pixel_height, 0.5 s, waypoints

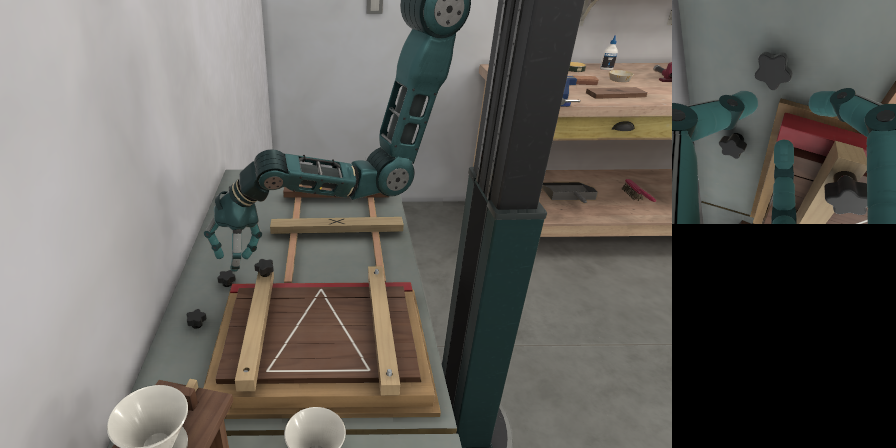R -234 652 936, -15 99 -5, 95 13 -28, 48, tips 0 -33 152, 28 16 152, -28 16 152. Base. Camera 739, 0 52 86, 100 1 0

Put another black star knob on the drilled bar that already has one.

R227260070504488493501t500500501i501501500m499500500 B500500500
